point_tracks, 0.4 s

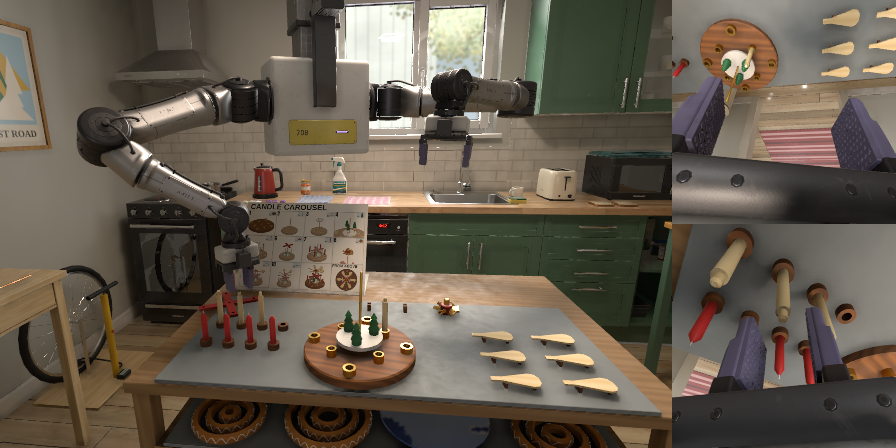R -243 152 978, 2 97 23, 79 -16 60, 36. L 261 -151 937, -6 99 15, 90 12 -41, 90. Base. Camera 1360, -1 -97 -23
0: (234.8, 237.4, 0.950)
1: (227.9, 286.1, 0.961)
2: (248.6, 280.6, 0.994)
10: (448.2, 109.1, 0.919)
11: (466.7, 161.5, 0.914)
12: (420.3, 159.1, 0.960)
base: (0.000, 0.000, 0.000)

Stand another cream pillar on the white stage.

0: (235.6, 244.2, 0.952)
1: (228.7, 292.7, 0.964)
2: (249.3, 287.0, 0.997)
10: (448.2, 109.0, 0.919)
11: (466.8, 161.5, 0.914)
12: (420.4, 159.1, 0.960)
